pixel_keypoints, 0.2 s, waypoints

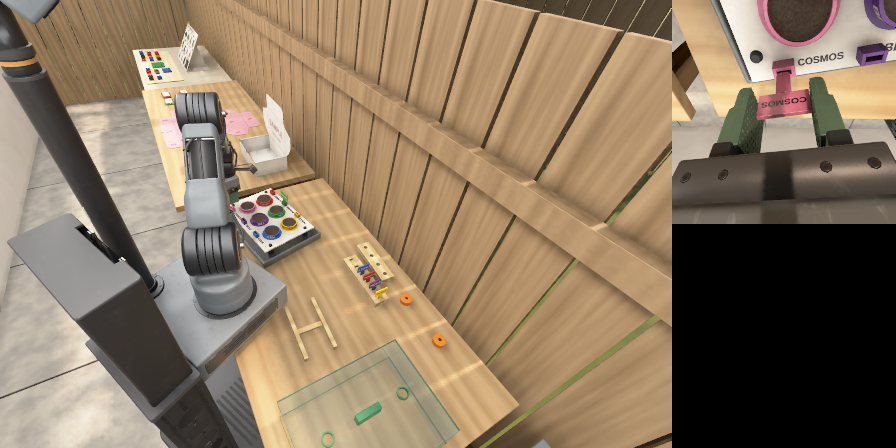R -397 -104 1212, -7 74 67, 65 54 -53, 44. Base. Camera 1691, 6 -74 -67

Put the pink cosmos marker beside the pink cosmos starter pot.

R389419503391454500398465505 B500500500
